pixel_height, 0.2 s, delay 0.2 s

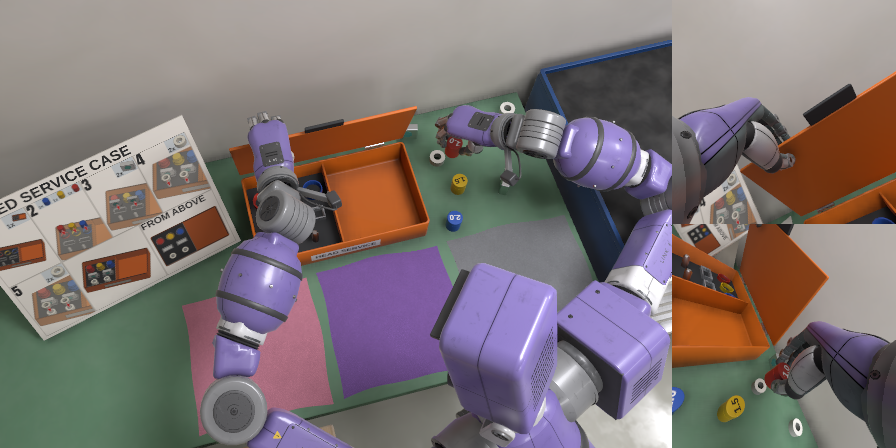R 201 1177 702, -11 97 22, -84 -21 50, 23, tips 16 26 124, 24 64 126, 6 66 125, -10 43 55. L -134 1055 644, -14 81 57, 20 59 -78, 19, tips 15 -30 124, 21 -65 126, 4 -65 125, -12 -65 121. Base. Camera 1300, -2 91 41, 100 3 0

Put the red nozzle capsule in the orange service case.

R453143123500500500485t500515496i499492498m501494498r500500500 L271126243500500500519t500512500i500492500m500492500r500492500 B500500500
